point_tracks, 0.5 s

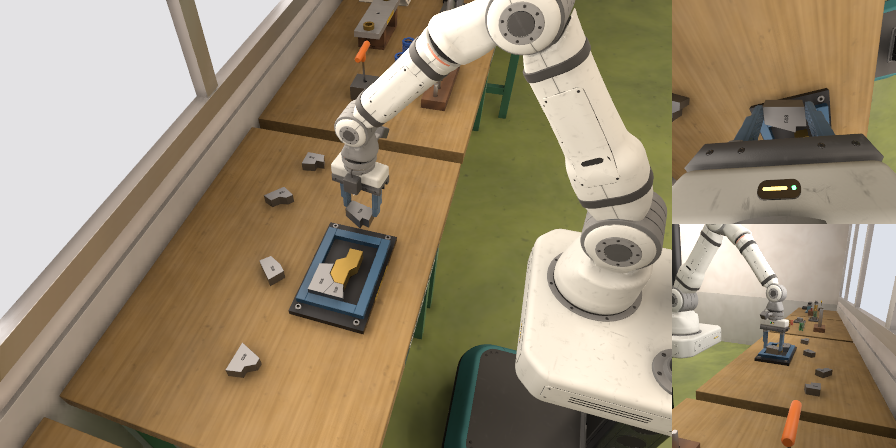R 56 -41 1127, 7 66 75, 87 32 -37, 60. Camera 1720, -7 -66 -75
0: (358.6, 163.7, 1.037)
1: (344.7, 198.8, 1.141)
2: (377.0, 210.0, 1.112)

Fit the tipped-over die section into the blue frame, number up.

0: (340.0, 185.2, 1.009)
1: (328.0, 222.9, 1.106)
2: (359.7, 227.7, 1.091)
